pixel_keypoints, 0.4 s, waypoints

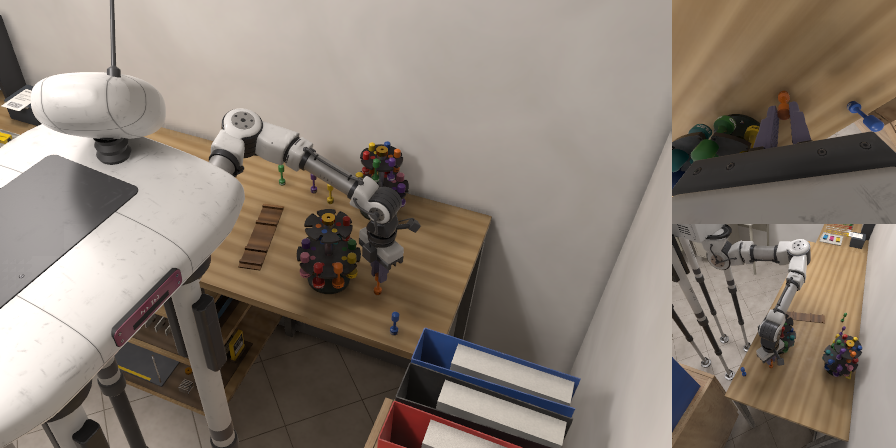R 106 123 1619, 0 73 68, 60 54 -59, 17. Base. Camera 1256, 0 -73 -68

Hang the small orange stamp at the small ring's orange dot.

R540491456528544453534555455 B500500500
